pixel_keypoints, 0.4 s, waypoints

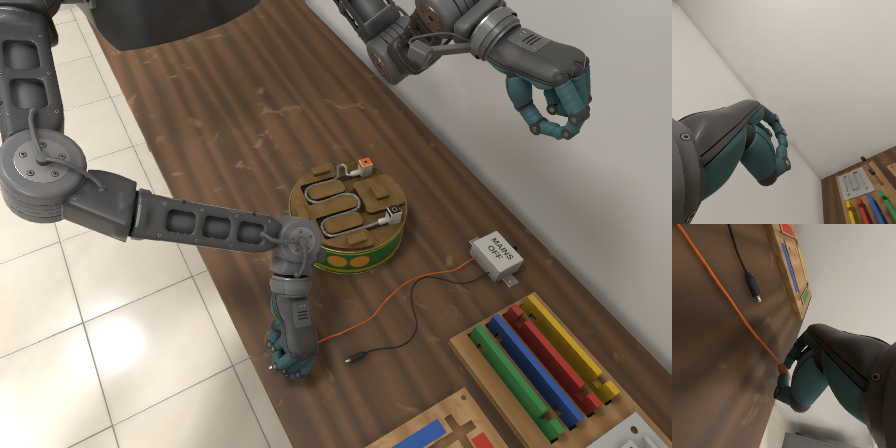R -97 238 835, -50 74 45, 54 67 -51, 2, tips 18 34 107, 18 57 108, 7 45 63, -10 42 56. L 269 -100 593, 43 84 33, -47 -10 88, 0, tips 16 -41 104, 21 -51 106, 7 -44 62, -10 -43 55. Base. Camera 826, 3 -61 -79

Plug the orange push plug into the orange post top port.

R473633479438699482444712485t501510494i502490494m500501498r500501498 L693229499715374503733373496t502494497i500505497m500501505r500501503 B500500500
